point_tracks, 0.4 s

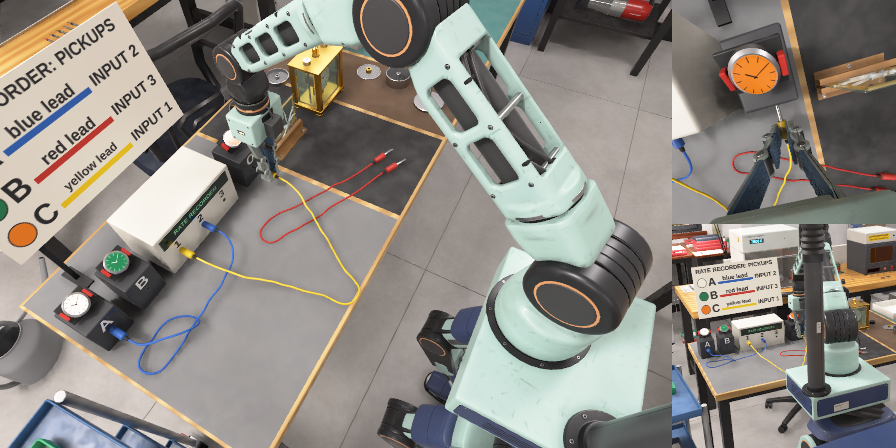R -147 -119 910, 3 55 83, 49 -73 47, 12. Base. Camera 745, -3 -55 -83
0: (258.2, 128.4, 0.810)
1: (264.4, 173.7, 0.903)
2: (272.5, 164.1, 0.918)
base: (0.000, 0.000, 0.000)

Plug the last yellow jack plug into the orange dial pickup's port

0: (253.9, 127.0, 0.813)
1: (261.1, 171.6, 0.906)
2: (268.1, 163.4, 0.919)
